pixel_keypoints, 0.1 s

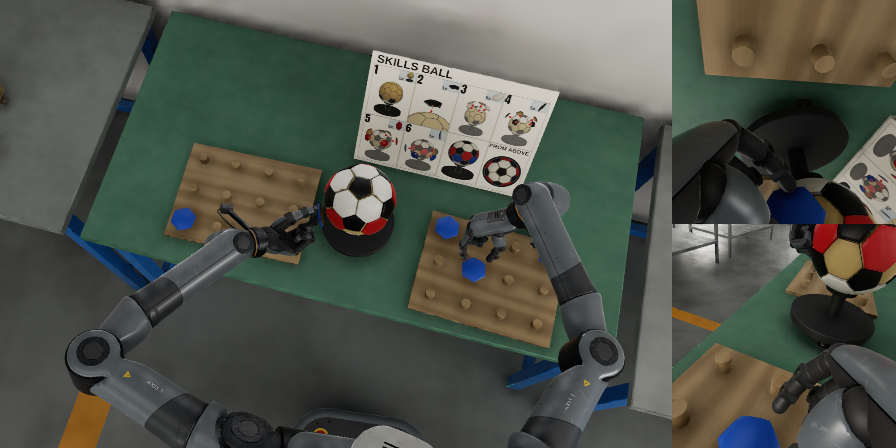R 328 70 1544, -6 68 73, -96 -22 14, 24, tips 17 19 123, 26 74 125, 6 44 75, -13 40 67. L -48 -16 1485, 85 -53 4, -25 -47 -85, 20, tips 16 -21 123, 26 -71 125, 6 -45 64, -13 -42 57. Base. Camera 2334, 0 -33 -95

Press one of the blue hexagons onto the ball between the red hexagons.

R650497502649554501627546502t500499500i500500500m500500499r500500500 L434523503477477507481485498t501494499i499505499m500500500r500500500
